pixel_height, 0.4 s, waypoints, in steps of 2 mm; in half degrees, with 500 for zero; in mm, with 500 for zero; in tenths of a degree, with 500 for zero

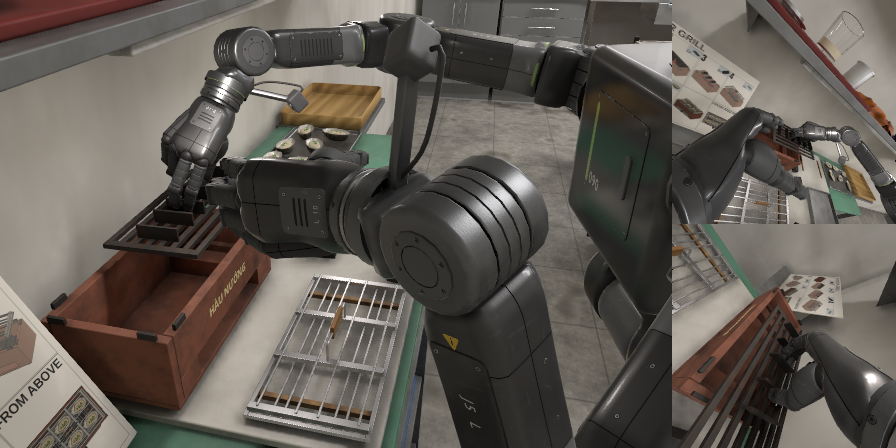R -217 359 738, -37 93 9, -22 0 -98, 43, tips 16 17 125, 24 75 125, 6 75 125, -10 42 56, -22 42 51. L -40 194 455, -2 23 97, 100 -8 4, 96, tips 15 12 123, 21 -106 124, 4 -106 125, -13 -107 122, -28 -104 102. Base. Camera 1397, -1 49 87, 100 1 0

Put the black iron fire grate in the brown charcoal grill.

R164229514501502501485t502537489i498481495m499482494r500500501l500500500 L293166601m500500500 B500500500
